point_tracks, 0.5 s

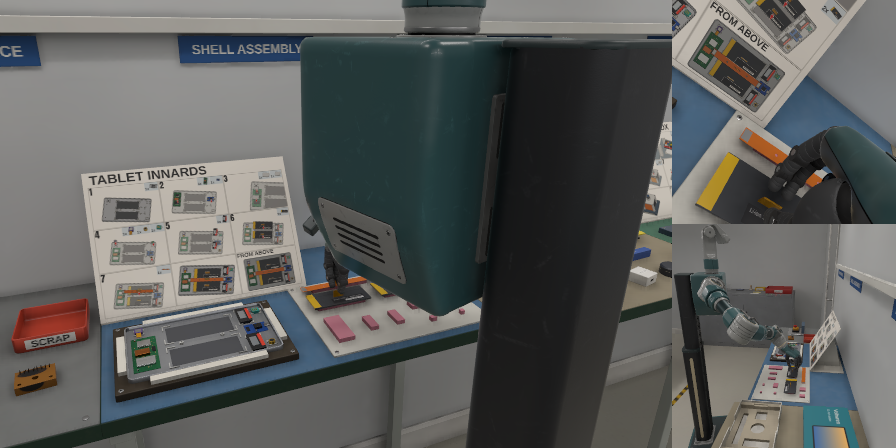R 5 124 1071, -1 94 34, -36 -32 88, 13, tips 15 32 125, 24 60 126, 6 61 126, -10 40 66, -22 39 60. Base. Camera 530, 0 -94 -35
0: (338.0, 228.6, 1.030)
1: (340.5, 286.5, 1.056)
2: (334.6, 279.7, 1.085)
3: (0.015, 0.032, 0.125)
4: (0.024, 0.060, 0.126)
5: (0.006, 0.061, 0.126)
6: (-0.010, 0.040, 0.066)
7: (-0.022, 0.039, 0.060)
base: (0.000, 0.000, 0.000)

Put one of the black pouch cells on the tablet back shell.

0: (337.5, 233.7, 1.034)
1: (340.0, 291.3, 1.061)
2: (334.2, 284.4, 1.090)
5: (0.006, 0.060, 0.126)
6: (-0.010, 0.041, 0.066)
